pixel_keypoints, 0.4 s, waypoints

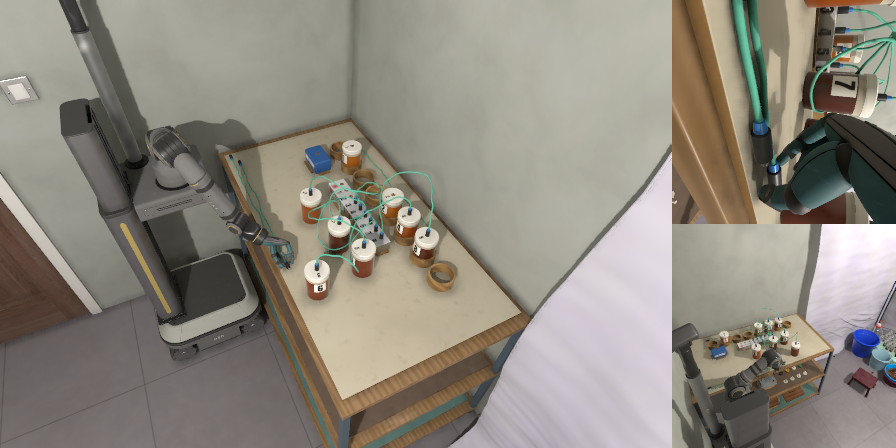R -173 136 1472, 32 94 10, 91 -34 25, 14, tips 11 21 104, 13 58 105, 5 37 62. Base. Camera 1187, 0 -68 -73

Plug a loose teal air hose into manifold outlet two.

R438509500446559501453555499t501505500i501494500m500500500 B500500500
